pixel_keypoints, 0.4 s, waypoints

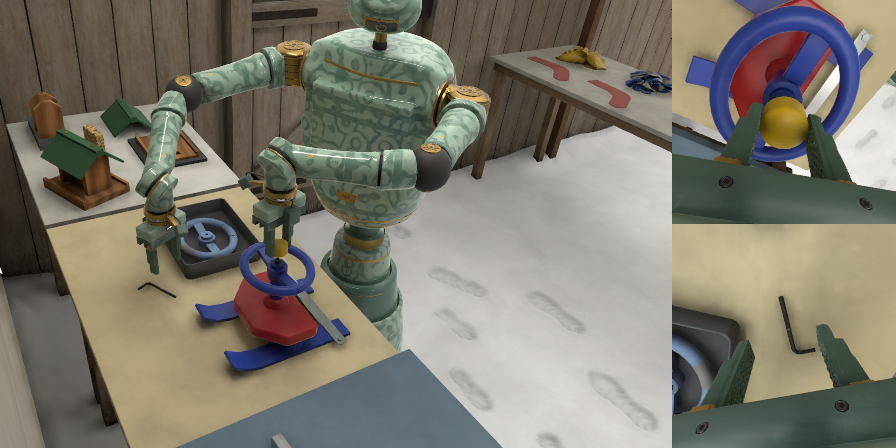R -402 88 1415, -7 83 55, -53 44 -73, 59. L -124 48 1292, -8 83 56, 65 -38 66, 40. Base. Camera 1788, 8 -83 -55

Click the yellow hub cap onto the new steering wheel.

R325491500 L442481514445547503438553523 B500500500
